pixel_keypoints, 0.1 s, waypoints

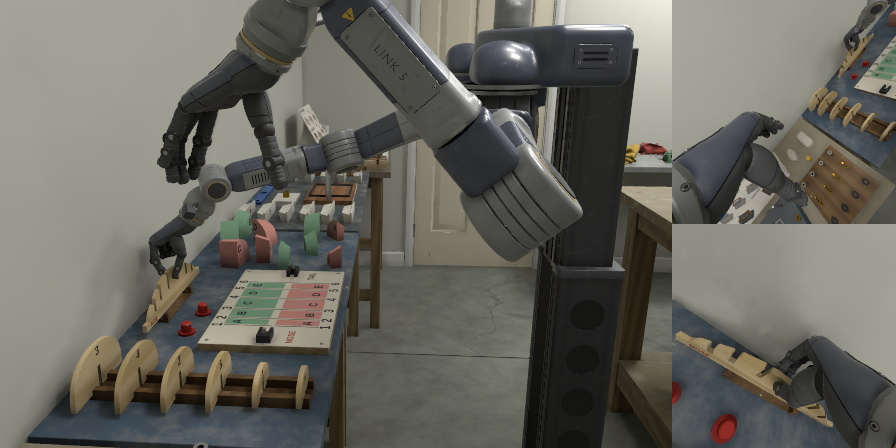R -378 112 1388, 1 96 28, -100 -1 8, 4, tips 15 35 124, 24 54 126, 6 54 125, -10 40 61, -21 40 55. L -115 -55 678, 1 96 28, 91 11 -41, 96, tips 15 12 123, 21 -106 124, 4 -106 125, -13 -107 122, -28 -104 102. Base. Camera 553, -1 -96 -27

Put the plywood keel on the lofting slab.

R333483496341560496334560496t502516494i498492497m500492496r500500498l500500498 L390259501 B500500500
